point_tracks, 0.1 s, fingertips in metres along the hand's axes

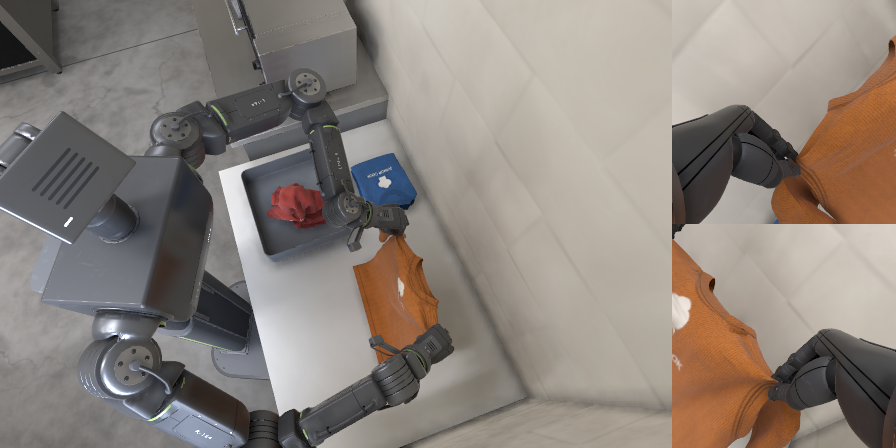R 223 257 854, 27 23 93, 76 -65 -6, 0, tips 13 31 105, 18 43 106, 3 43 107, -11 40 103, -23 40 92. L 160 20 962, 31 35 88, -95 22 24, 0, tips 13 -30 105, 19 -42 106, 3 -42 106, -11 -38 103, -23 -40 92. Base. Camera 1208, -5 -40 -92
0: (430.3, 337.9, 0.742)
1: (428.4, 337.8, 0.855)
2: (435.2, 332.2, 0.854)
3 thumb: (0.013, 0.031, 0.105)
4 index: (0.018, 0.043, 0.106)
5 middle: (0.003, 0.043, 0.107)
6 ring: (-0.011, 0.040, 0.103)
7 little: (-0.023, 0.040, 0.092)
10: (388.5, 213.5, 0.856)
11: (393.0, 231.6, 0.965)
12: (400.6, 230.0, 0.960)
13 thumb: (0.013, -0.030, 0.105)
14 index: (0.019, -0.042, 0.106)
15 middle: (0.003, -0.042, 0.106)
16 ring: (-0.011, -0.038, 0.103)
17 little: (-0.023, -0.040, 0.092)
base: (0.000, 0.000, 0.000)

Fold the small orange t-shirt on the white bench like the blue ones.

0: (418.4, 348.7, 0.702)
1: (423.6, 343.0, 0.814)
2: (430.8, 337.6, 0.811)
3 thumb: (0.021, 0.079, 0.068)
4 index: (0.014, 0.013, 0.087)
5 middle: (0.005, 0.027, 0.096)
6 ring: (-0.010, 0.039, 0.102)
7 little: (-0.023, 0.041, 0.092)
10: (385.5, 210.5, 0.822)
11: (397.1, 229.7, 0.926)
12: (404.9, 228.3, 0.918)
13 thumb: (0.021, -0.077, 0.069)
14 index: (0.013, -0.013, 0.086)
15 middle: (0.005, -0.027, 0.096)
16 ring: (-0.010, -0.038, 0.103)
